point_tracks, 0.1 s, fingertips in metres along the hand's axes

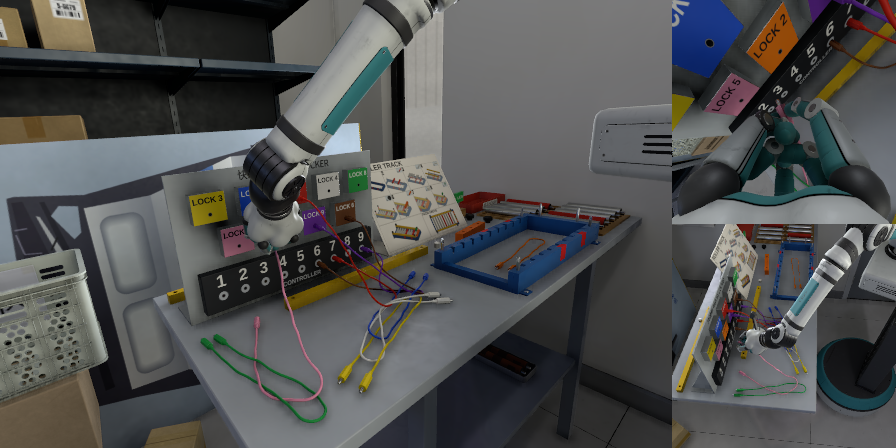R -128 38 703, -18 46 87, 31 87 -39, 24, tips 0 16 122, 12 -1 146, -15 -20 76, 12 -15 98, -11 -1 146. Base. Camera 386, -7 -96 -27
0: (273.1, 213.3, 0.599)
1: (269.3, 232.3, 0.712)
2: (274.4, 251.5, 0.695)
3 thumb: (0.000, 0.016, 0.122)
4 index: (0.012, -0.001, 0.146)
5 middle: (-0.015, -0.020, 0.076)
6 ring: (0.012, -0.015, 0.098)
7 little: (-0.011, -0.001, 0.146)
base: (0.000, 0.000, 0.000)

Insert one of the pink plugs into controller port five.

0: (277.7, 188.5, 0.591)
1: (271.7, 210.4, 0.705)
2: (278.6, 232.3, 0.686)
3 thumb: (0.000, 0.027, 0.105)
4 index: (-0.003, 0.000, 0.137)
5 middle: (-0.013, -0.017, 0.092)
6 ring: (0.012, -0.017, 0.094)
7 little: (0.005, 0.001, 0.136)
